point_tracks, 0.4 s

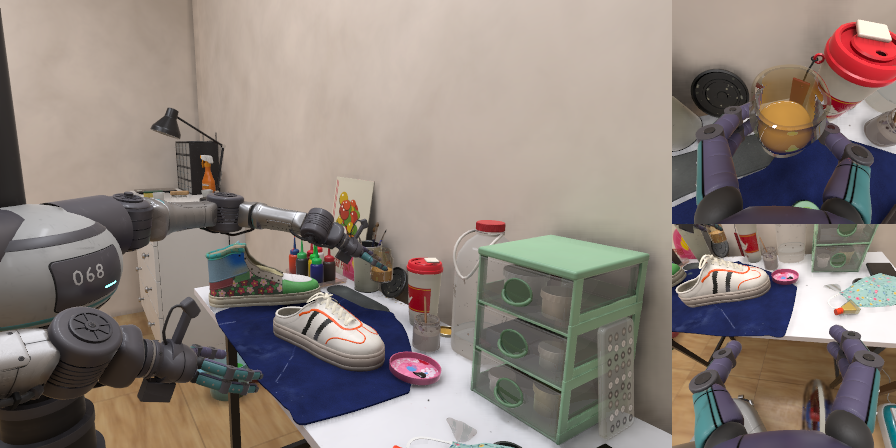R -120 169 506, 69 30 66, 65 14 -75, 70, tips 0 -41 96, 8 40 97, -8 40 97. L 100 92 977, 82 51 27, 21 18 -96, 44, tips 0 29 96, 8 -26 97, -8 -26 97. Camera 388, 0 -98 -18
0: (131.5, 356.2, 0.427)
1: (216.5, 351.9, 0.539)
2: (252.7, 381.9, 0.472)
3: (0.000, -0.041, 0.096)
4: (0.008, 0.040, 0.097)
5: (-0.008, 0.040, 0.097)
10: (335.7, 237.0, 0.944)
11: (383.2, 267.2, 0.947)
12: (374.5, 259.5, 1.008)
13: (0.000, 0.029, 0.096)
14: (0.008, -0.026, 0.097)
15: (-0.008, -0.026, 0.097)

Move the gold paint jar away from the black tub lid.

0: (141.5, 370.1, 0.444)
1: (222.4, 357.1, 0.558)
2: (259.1, 386.1, 0.492)
4: (0.008, 0.040, 0.096)
5: (-0.008, 0.040, 0.096)
10: (313.6, 221.6, 0.879)
11: (363.3, 255.2, 0.872)
12: (360.7, 249.3, 0.920)
13: (0.000, 0.007, 0.090)
14: (0.008, -0.008, 0.093)
15: (-0.008, -0.007, 0.093)
